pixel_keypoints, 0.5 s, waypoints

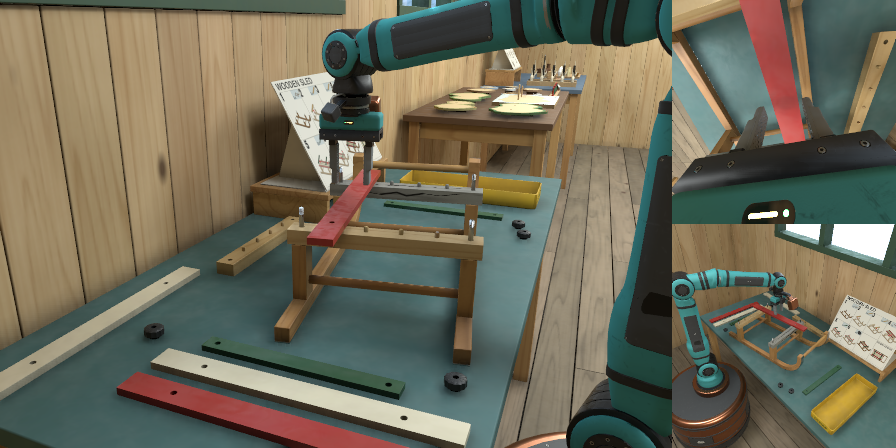R 28 -88 1095, 0 94 33, -97 -7 22, 49. Camera 482, 0 -95 -33

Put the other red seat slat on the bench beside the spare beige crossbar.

R513364512
